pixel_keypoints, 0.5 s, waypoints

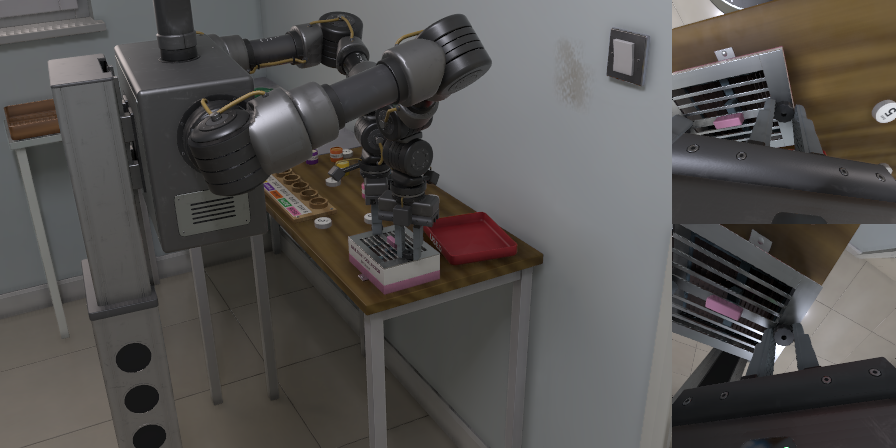R 147 56 1573, 5 90 43, 91 13 -40, 23. L 88 3 1690, 5 90 43, 1 -43 90, 23. Base. Camera 1592, -5 -90 -43

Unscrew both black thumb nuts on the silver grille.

R571458500560536504584544496 L538424500541493503538509497 B500500500
